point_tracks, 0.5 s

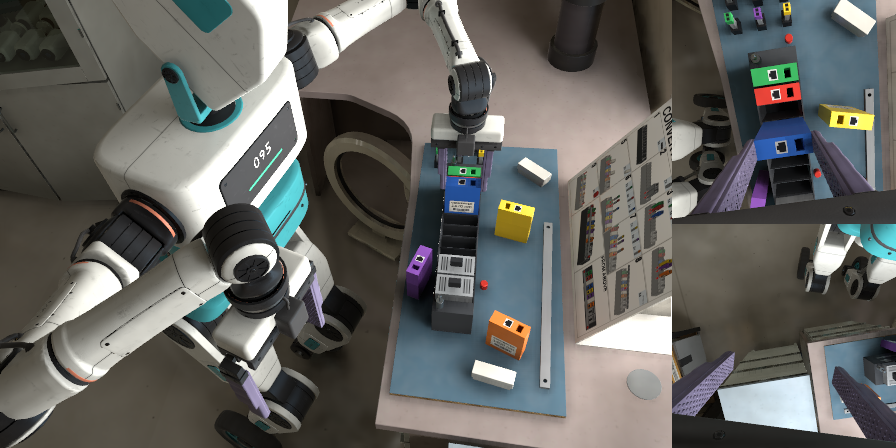R -62 177 798, 11 61 78, 48 -72 50, 128. L 259 -85 1258, 11 61 78, 98 8 -20, 69. Base. Camera 1138, -11 -61 -78
0: (268.4, 313.8, 0.704)
1: (255.8, 410.1, 0.761)
2: (315.3, 314.2, 0.834)
10: (465.4, 138.9, 1.165)
11: (485.0, 182.8, 1.249)
12: (440.2, 180.0, 1.267)
base: (0.000, 0.000, 0.000)

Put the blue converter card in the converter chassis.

0: (268.5, 314.0, 0.704)
1: (255.9, 410.3, 0.761)
2: (315.4, 314.3, 0.834)
10: (463.8, 158.6, 1.207)
11: (479.5, 199.6, 1.292)
12: (443.0, 197.1, 1.308)
